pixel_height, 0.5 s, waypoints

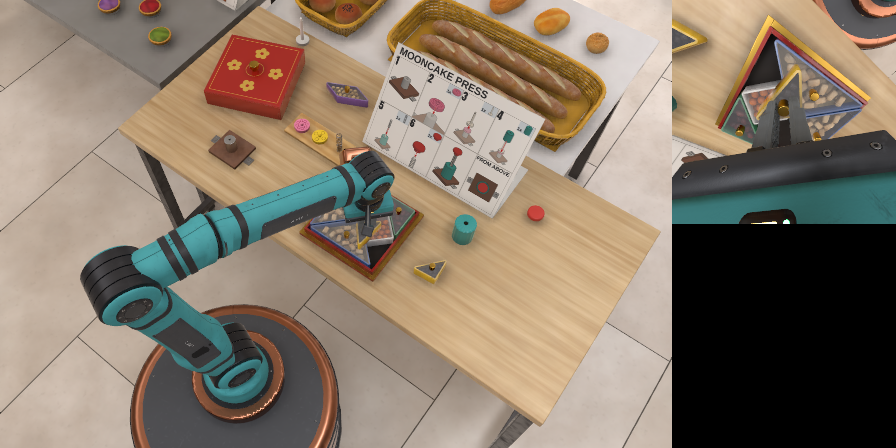R 49 1418 798, -1 100 1, -98 -1 -18, 13. Base. Camera 1536, -1 87 49, 100 2 0

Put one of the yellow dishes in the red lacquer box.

R378238094499489499487 B500500500
